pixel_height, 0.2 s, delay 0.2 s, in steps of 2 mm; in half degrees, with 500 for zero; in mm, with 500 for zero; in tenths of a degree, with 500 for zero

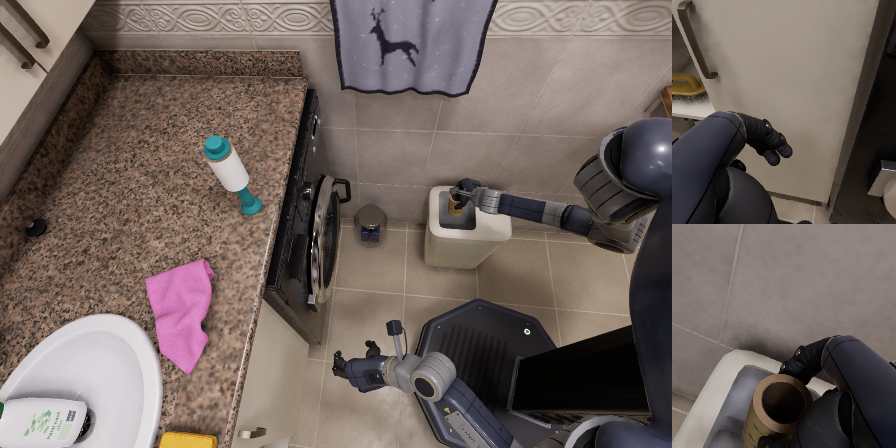R 329 1138 651, -24 97 5, 20 0 98, 45, tips 15 17 124, 24 77 125, 6 77 125, -10 43 56, -22 42 51. L -35 920 120, -21 85 49, 92 0 39, 60, tips 15 -9 124, 24 -84 126, 7 -85 126, -10 -41 66, -22 -39 59. Base. Camera 1595, -8 89 45, 100 9 0

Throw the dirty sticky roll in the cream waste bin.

R456200223500500500485t501515498i499492499m500494499r500500500l501499501 L354350338500500500501t500500500i500500500m500500500r500500500l501500499 B500500500
